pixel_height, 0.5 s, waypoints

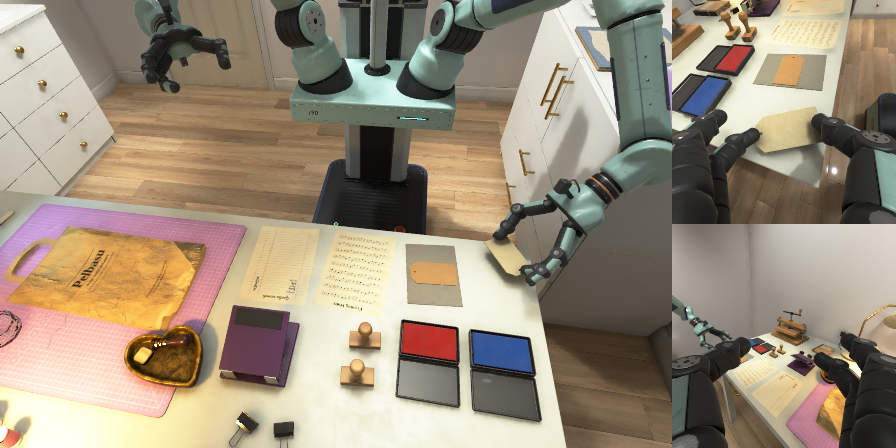R -296 343 722, 52 7 -85, -85 0 -52, 102, tips 0 -56 177, 15 85 178, -15 53 179. L 346 643 480, -72 66 -22, -20 10 97, 91, tips 0 48 177, 15 -85 178, -15 -45 179. Camera 700, -4 75 66, 100 5 0

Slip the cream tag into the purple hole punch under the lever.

R195069357500500500499t500500500i500500500m500501500 L428252091508460494485t500489498i500501500m500517497
